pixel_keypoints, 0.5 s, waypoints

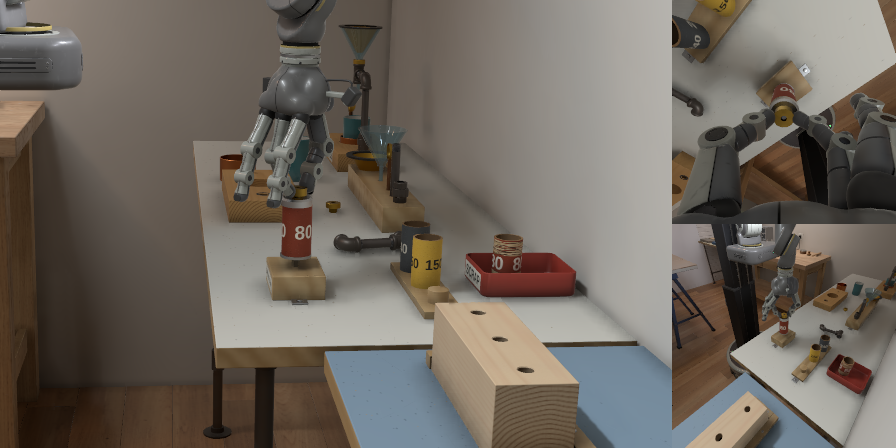R -58 -63 1681, -3 97 24, -57 18 -80, 23, tips 0 -24 175, 30 95 176, 0 22 178, -30 95 176. Camera 1330, 3 -97 -24

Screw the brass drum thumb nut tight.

R463316500468434494453436505t500521491i500501500m500467484r500500500
